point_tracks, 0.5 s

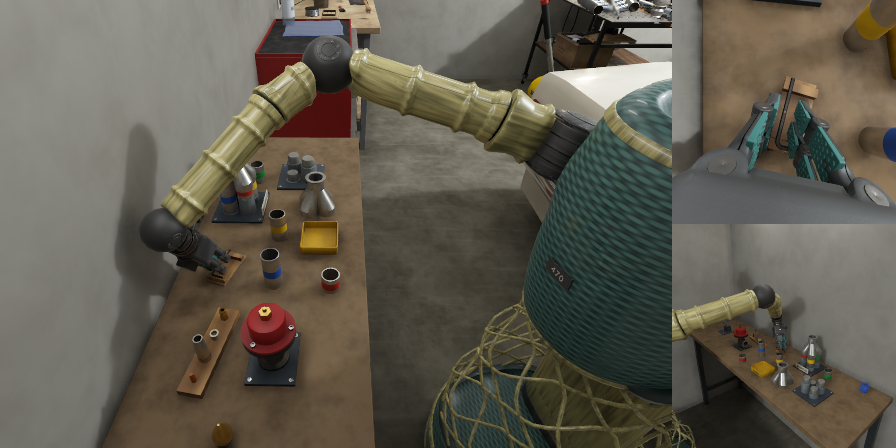R -299 94 977, 17 35 92, 95 20 -26, 22. Camera 735, 0 -76 -64
0: (191.2, 246.0, 0.867)
1: (208.4, 258.4, 0.982)
2: (223.1, 262.3, 0.971)

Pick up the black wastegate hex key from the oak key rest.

0: (191.3, 246.0, 0.866)
1: (212.3, 259.4, 0.979)
2: (219.2, 261.3, 0.974)
